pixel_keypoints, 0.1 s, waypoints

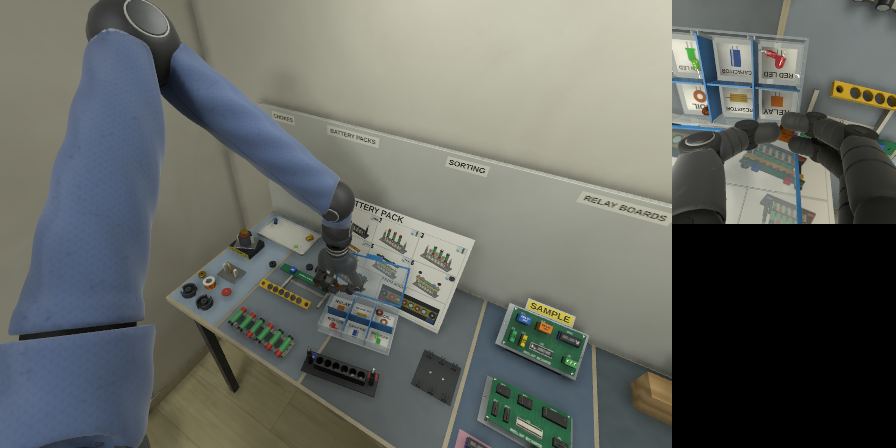R 6 196 937, 1 72 69, -94 -23 25, 4, tips 0 -16 159, 15 6 159, -15 16 161. Base. Camera 845, 1 -76 -65

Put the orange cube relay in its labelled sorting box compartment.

R504572524506609521501607518t500503498i500501500m500496499 B500500500
